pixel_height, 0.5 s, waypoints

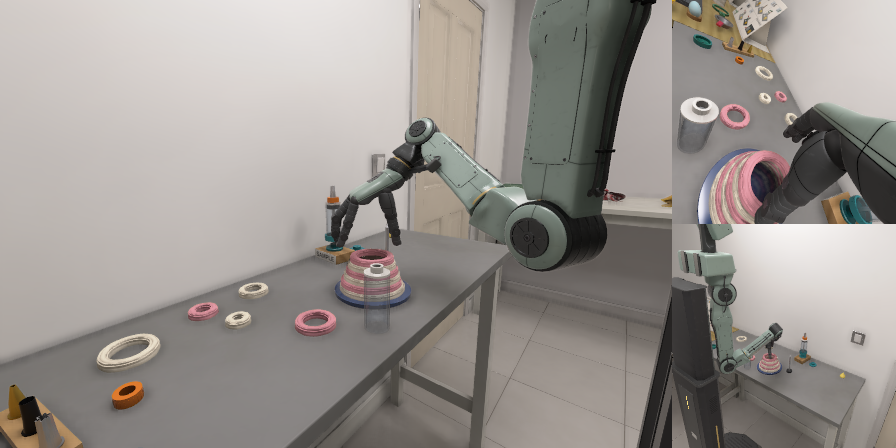R 68 194 701, -5 100 0, -100 -5 -8, 114, tips 19 -11 148, 27 120 151, 6 124 150, -16 124 146. Camera 329, -1 22 98, 100 3 0

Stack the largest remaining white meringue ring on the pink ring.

R288254129500505499501t500500500i500503499m500500500r500500500
